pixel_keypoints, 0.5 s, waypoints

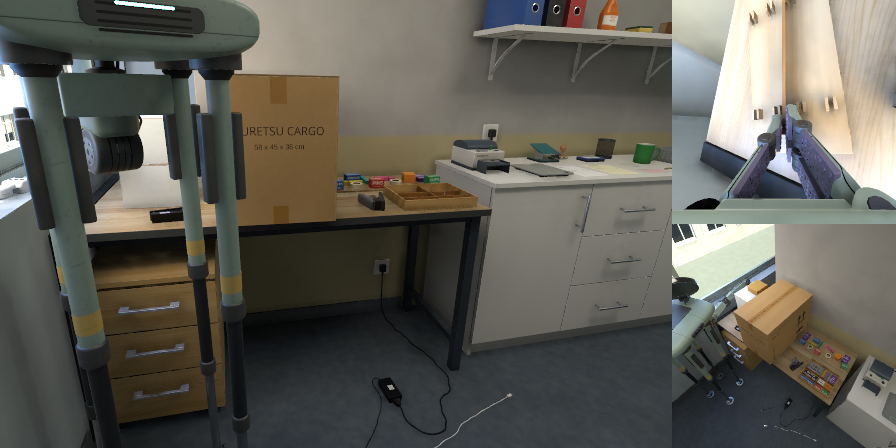R -862 -212 1777, 23 60 76, 40 66 -64, 3. Base. Camera 1194, 2 -94 -33

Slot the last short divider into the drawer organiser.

R279395500297423498298426503
